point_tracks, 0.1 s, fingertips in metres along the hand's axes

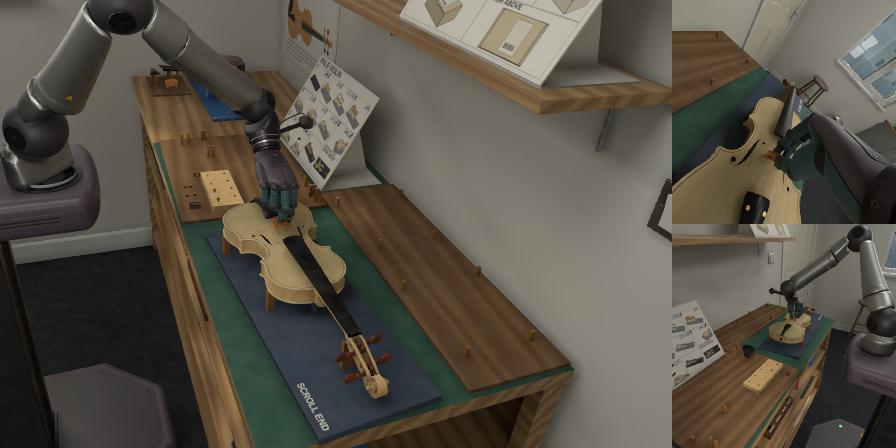R -110 -18 1225, -4 90 44, 44 41 -80, 0, tips 15 39 125, 23 51 125, 6 52 125, -10 43 56, -22 42 51. Base. Camera 775, 8 -85 -52
0: (282.8, 160.1, 1.173)
1: (280.9, 212.3, 1.233)
2: (284.4, 216.1, 1.217)
3 thumb: (0.015, 0.039, 0.125)
4 index: (0.023, 0.051, 0.125)
5 middle: (0.006, 0.052, 0.125)
6 ring: (-0.010, 0.043, 0.056)
7 little: (-0.022, 0.042, 0.051)
base: (0.000, 0.000, 0.000)

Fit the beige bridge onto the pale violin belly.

0: (282.9, 163.1, 1.176)
1: (280.6, 214.8, 1.237)
2: (284.0, 218.7, 1.221)
3 thumb: (0.015, 0.048, 0.122)
4 index: (0.022, 0.047, 0.124)
5 middle: (0.005, 0.049, 0.124)
7 little: (-0.021, 0.042, 0.051)
